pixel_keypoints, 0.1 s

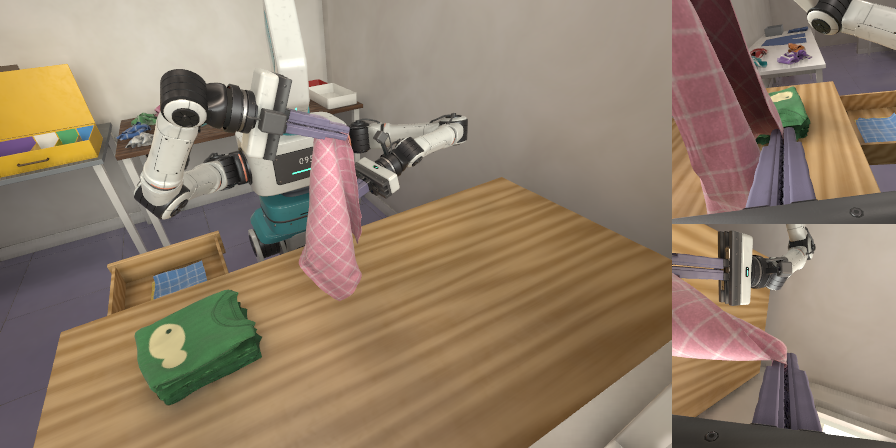R 7 -168 596, 85 3 53, 28 -86 -42, 2. L -14 -37 791, -78 58 -22, -54 -47 70, 2. Base. Camera 1450, -6 -81 -59

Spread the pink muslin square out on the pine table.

R440341500501367496504355499 L532433497493473496496477502 B500500500
